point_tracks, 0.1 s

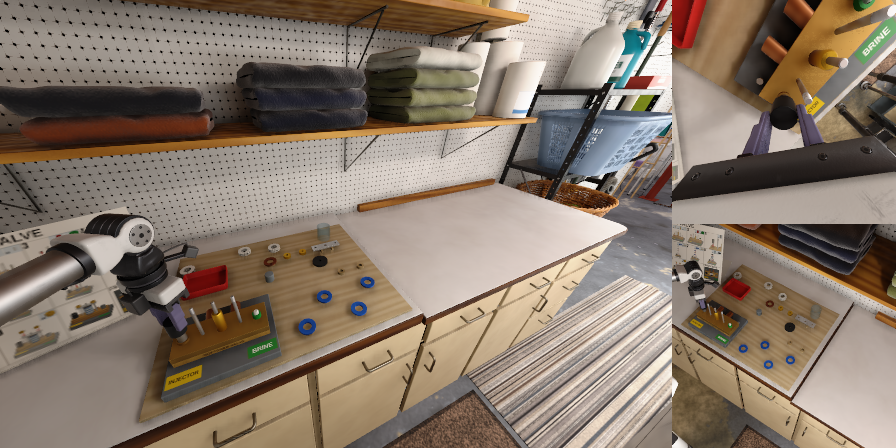R -353 209 483, 0 86 51, 96 15 -25, 35. Base. Camera 557, 0 -86 -51
0: (147.6, 279.1, 0.422)
1: (161.4, 316.8, 0.490)
2: (181.2, 323.3, 0.476)
base: (0.000, 0.000, 0.000)

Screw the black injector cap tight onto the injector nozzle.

0: (148.8, 281.0, 0.425)
1: (164.8, 319.1, 0.490)
2: (179.4, 324.0, 0.480)
